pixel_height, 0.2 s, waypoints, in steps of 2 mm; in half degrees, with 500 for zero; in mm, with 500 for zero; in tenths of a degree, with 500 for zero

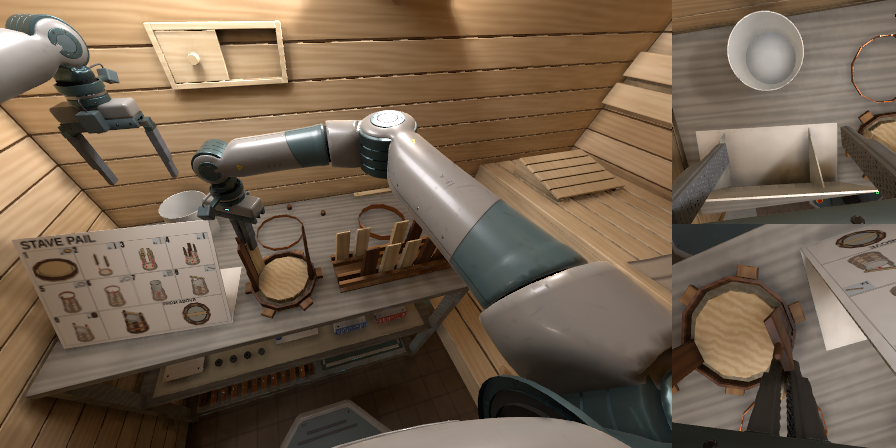R -242 489 409, 0 100 0, -96 0 27, 7. L -483 310 484, 0 100 0, 97 0 24, 128. Base. Camera 1508, 0 71 71, 100 0 0

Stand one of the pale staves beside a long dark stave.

R250247503500500500493 L142174599500500500500 B500500500
